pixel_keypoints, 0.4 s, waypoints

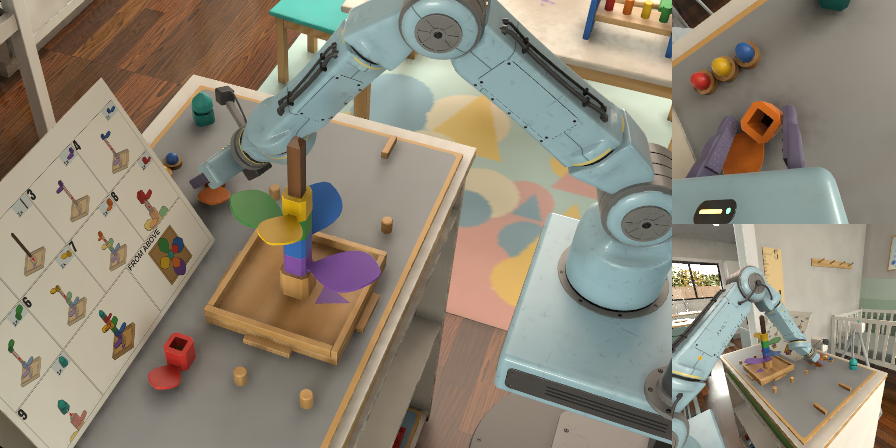R -181 -98 1501, -54 20 82, 65 -53 55, 55. Base. Camera 1036, 1 -70 -71

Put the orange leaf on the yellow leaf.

R421381501379417508395402494 B500500500
